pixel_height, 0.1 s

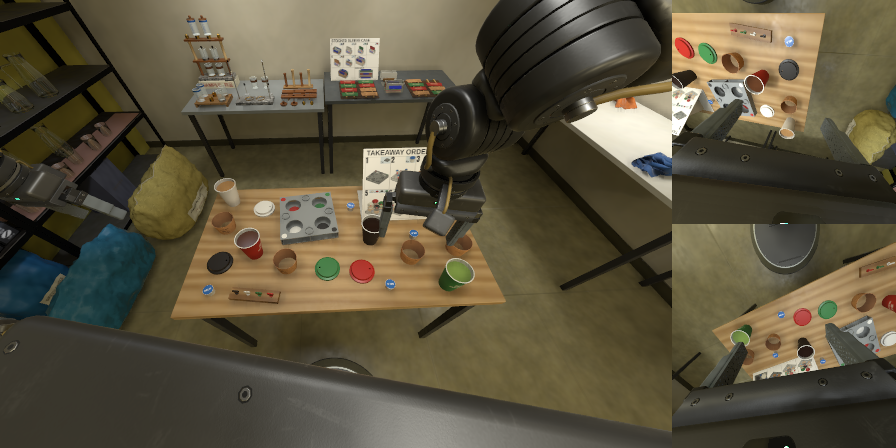R 146 331 231, 0 100 0, -99 0 15, 110. L -516 372 313, 22 95 23, -97 19 17, 110. Base. Camera 777, 0 80 61, 100 0 0

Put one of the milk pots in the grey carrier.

R416232445500500500500 L116229360499508495500 B500500500
